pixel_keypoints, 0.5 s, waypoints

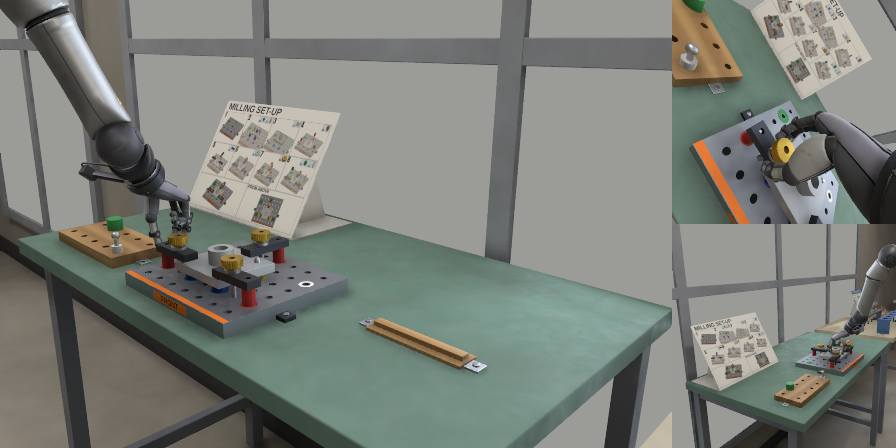R -291 21 1096, 0 96 29, 50 -25 83, 37, tips 14 16 104, 20 62 105, 7 69 107, -9 34 55. Base. Camera 421, 0 -96 -28

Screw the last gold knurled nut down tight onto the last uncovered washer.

R327415517321519518342509513t499500500i500500500m498493498r500500500 B500500500
